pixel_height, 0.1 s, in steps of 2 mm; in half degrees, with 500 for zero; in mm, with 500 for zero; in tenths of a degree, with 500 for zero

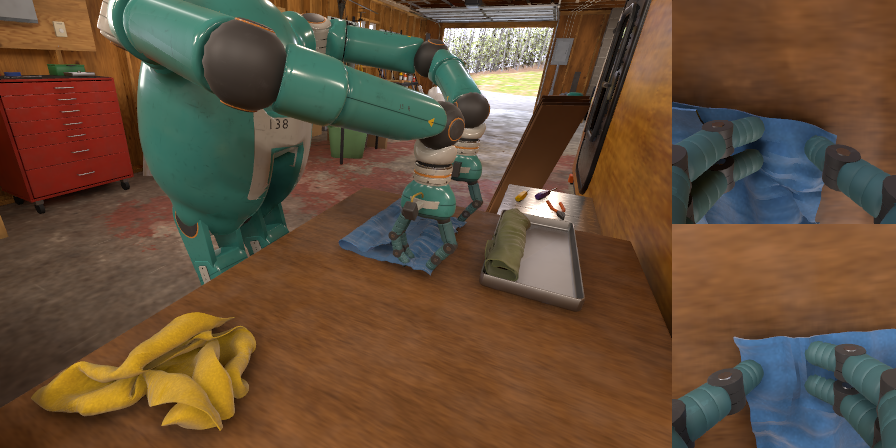R 160 319 565, -1 100 0, -84 -1 54, 26, tips 0 -22 145, 12 21 147, -12 21 147. L 282 318 776, 0 100 -1, 85 0 -53, 26, tips 0 22 145, 12 -21 147, -12 -21 147. Base. Camera 1138, 1 41 91, 100 -3 0

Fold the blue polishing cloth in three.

R418259408500500500499t500500500i500500500m500501500 L451215409500500500501t500500500i500500500m500500500
